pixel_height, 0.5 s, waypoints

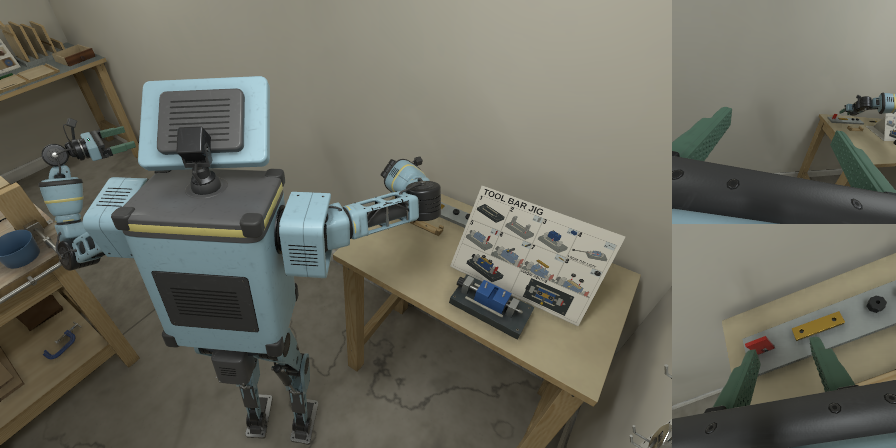R 266 1020 1273, 50 73 47, 68 1 -74, 56. L -731 701 1196, 80 9 59, 59 1 -80, 110. Base. Camera 1125, -3 69 73, 100 5 0

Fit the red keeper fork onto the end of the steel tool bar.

R413180098501482500500 L125136423 B500500500
